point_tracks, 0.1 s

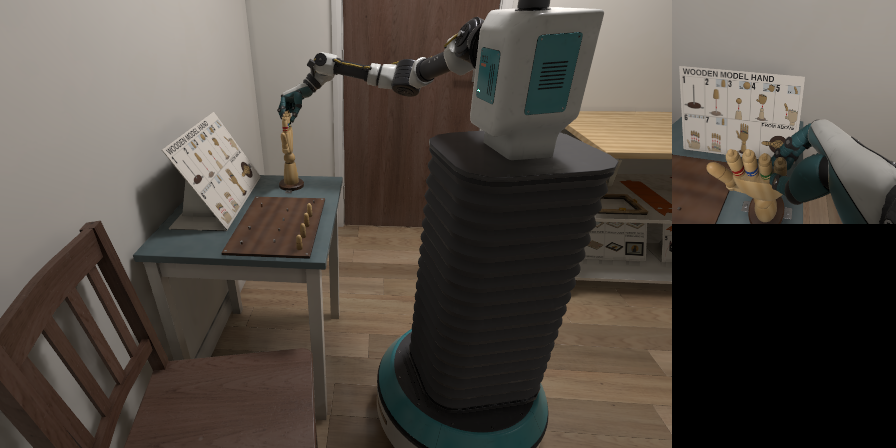R -173 -383 1465, -15 99 -4, -96 -13 23, 9, tips 17 32 124, 27 53 126, 6 58 124, -10 43 56, -22 42 51. Base. Camera 1366, -2 -87 -50
0: (292.3, 85.3, 1.470)
1: (291.0, 117.8, 1.461)
2: (283.6, 117.2, 1.468)
3: (0.017, 0.032, 0.124)
4: (0.027, 0.053, 0.126)
5: (0.006, 0.058, 0.124)
6: (-0.010, 0.043, 0.056)
7: (-0.022, 0.042, 0.051)
base: (0.000, 0.000, 0.000)

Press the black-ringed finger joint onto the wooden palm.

0: (292.6, 88.6, 1.474)
1: (290.2, 120.8, 1.466)
2: (285.0, 120.4, 1.470)
3: (0.019, 0.062, 0.112)
4: (0.020, 0.036, 0.118)
5: (0.005, 0.045, 0.118)
7: (-0.021, 0.042, 0.051)
